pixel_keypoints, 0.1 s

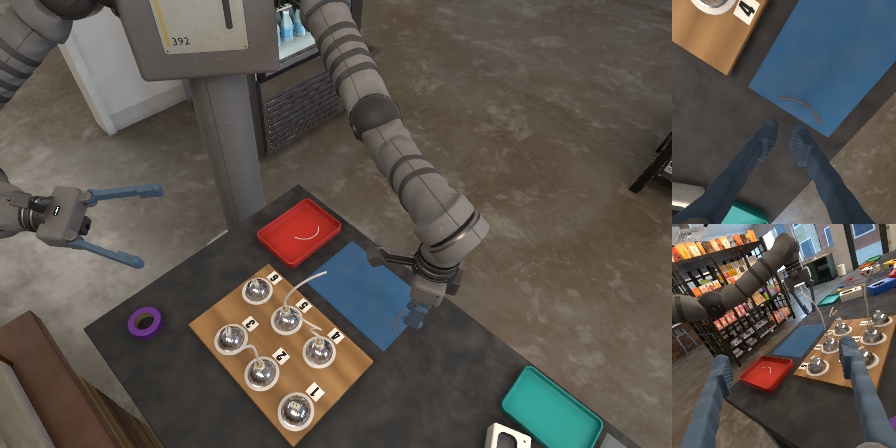R -335 1 721, 99 10 6, -6 91 -41, 124. L 145 164 751, -4 64 77, 34 -71 61, 15. Camera 756, 4 -62 -78

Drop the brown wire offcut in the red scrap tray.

R241489500 L589581514577619513572643514
